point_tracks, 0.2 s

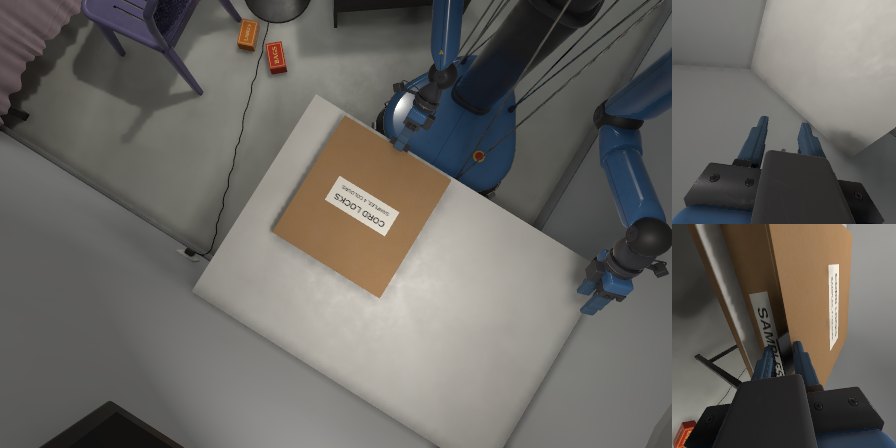R 185 -231 1390, -42 71 57, -32 47 -82, 27. L 566 170 1090, -15 65 74, 20 -72 67, 44. Base. Camera 1445, 0 -5 -100
0: (421.2, 107.2, 1.322)
1: (401.1, 139.8, 1.409)
2: (397.7, 145.3, 1.370)
10: (617.1, 267.7, 1.001)
11: (584.0, 287.3, 1.111)
12: (588.3, 310.6, 1.069)
base: (0.000, 0.000, 0.000)

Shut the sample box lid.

0: (421.1, 107.3, 1.321)
1: (401.1, 139.8, 1.409)
2: (397.7, 145.3, 1.371)
10: (616.8, 268.0, 1.001)
11: (583.7, 287.6, 1.112)
12: (587.8, 310.8, 1.069)
